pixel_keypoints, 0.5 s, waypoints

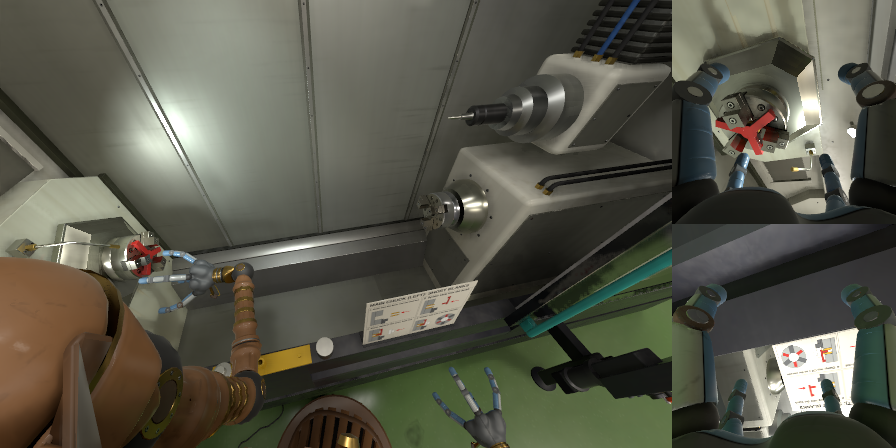R 484 618 861, -13 -43 89, -54 -73 -43, 195, tips 0 -110 179, 110 0 179, 0 109 179, -109 0 179. L -643 214 847, -99 8 -11, 11 97 -24, 189, tips 0 105 179, 105 0 179, 0 -103 180, -105 0 179. Base. Head 14 46. Camera 1334, 0 -69 -72

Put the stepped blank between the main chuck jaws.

R646795499632754500615719499t500500500i500500500m500500500r500500500 L379602430351644481352572469t500485500i478500500m500522499r524500500 B500500500
